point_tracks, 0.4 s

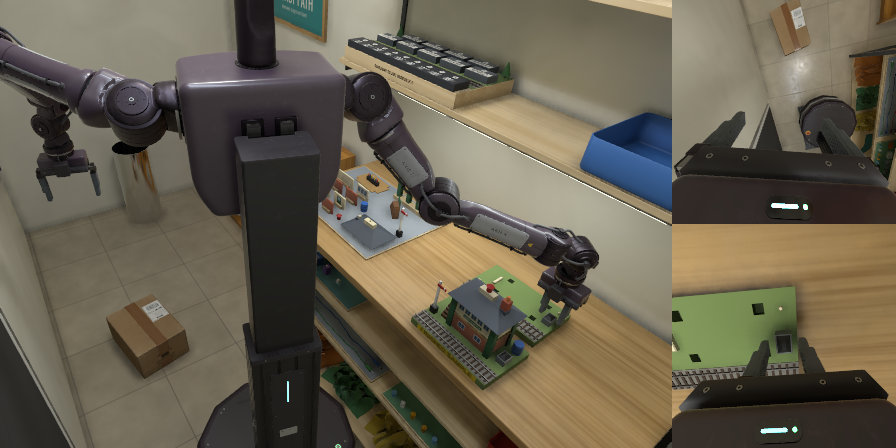R 570 238 1231, -4 81 59, 60 50 -63, 42. L -726 -85 1291, -5 81 59, 95 -14 28, 110. Base. Camera 941, 5 -80 -59
0: (566.1, 279.6, 1.160)
1: (540.7, 305.8, 1.250)
2: (561.4, 320.2, 1.211)
10: (60.2, 153.7, 1.220)
11: (98.6, 189.5, 1.309)
12: (46.7, 195.3, 1.273)
base: (0.000, 0.000, 0.000)

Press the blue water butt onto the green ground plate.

0: (549.4, 265.7, 1.174)
1: (527.6, 291.6, 1.268)
2: (545.8, 306.5, 1.225)
10: (60.0, 153.7, 1.220)
11: (98.5, 189.5, 1.309)
12: (46.7, 195.4, 1.273)
